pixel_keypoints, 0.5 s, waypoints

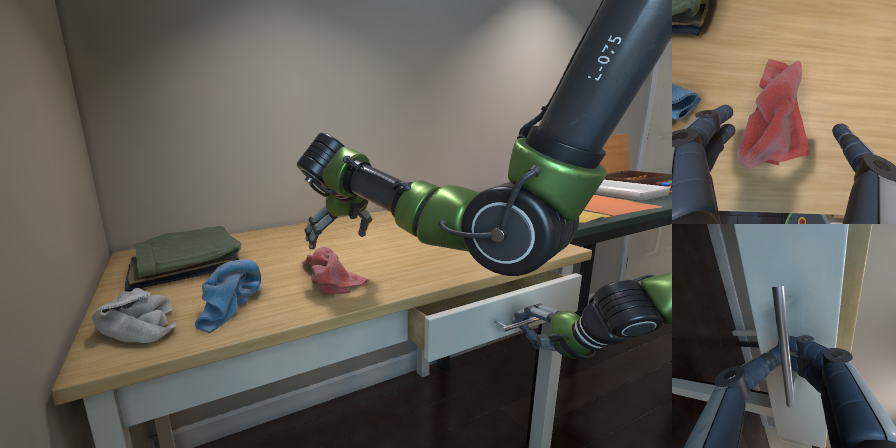R 416 220 840, -37 4 93, -15 -99 -2, 0, tips 0 -3 144, 12 3 144, -12 3 144. L 3 26 853, -18 66 73, 92 -14 36, 110, tips 0 64 146, 12 -63 147, -12 -62 147. Base. Camera 1184, -5 -96 -26

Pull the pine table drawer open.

R828707285758713308754696315t500522486i500486492m500485492 L511460499527509501473522498t500500500i500500500m500500500 B500500500
